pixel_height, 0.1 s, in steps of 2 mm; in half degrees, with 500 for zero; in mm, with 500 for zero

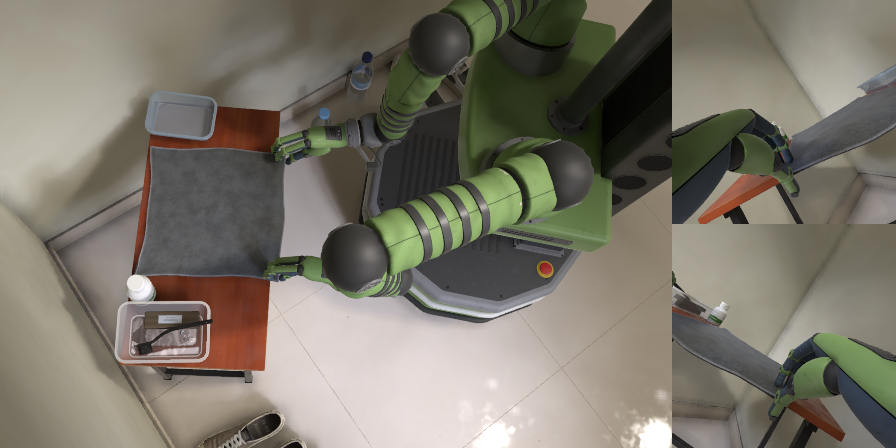R 45 1388 648, -70 70 -11, -70 -71 -10, 25, tips 15 21 147, 23 61 144, 6 61 144. L 38 1387 371, -71 70 2, 70 71 -2, 26, tips 15 -21 147, 23 -61 144, 6 -61 144. Camera 1915, 11 94 33, 99 -12 0

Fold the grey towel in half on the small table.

R285157263500500500496t500503500i500497500m500497500 L278274264500500500497t500498500i500503500m500503500
